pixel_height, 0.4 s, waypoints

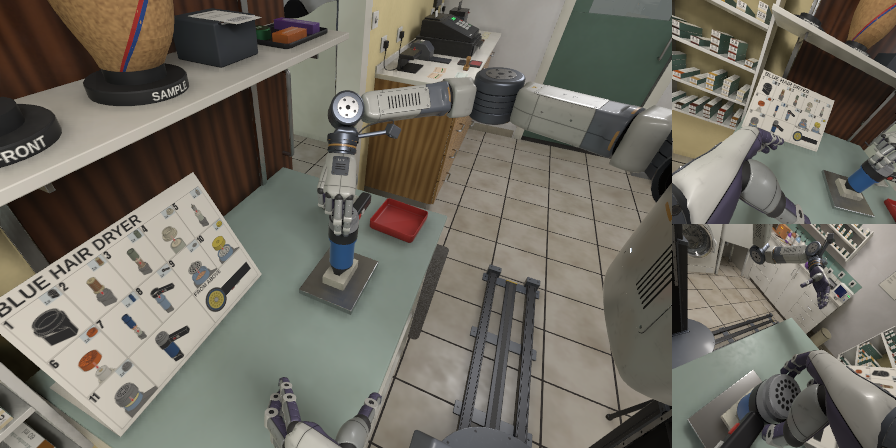R 33 483 601, 1 100 1, -11 2 -99, 73, tips 15 3 124, 23 91 126, 7 91 126, -10 40 66, -21 39 59. L 5 455 202, 9 50 86, 99 0 -11, 96, tips 15 12 123, 21 -106 124, 4 -106 125, -13 -107 122, -28 -104 102. Base. Camera 688, 2 64 77, 100 -3 0

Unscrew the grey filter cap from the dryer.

R343216206500591502499t500500500i500500500m500500500l500500500 L327395233500500500500 B500500500
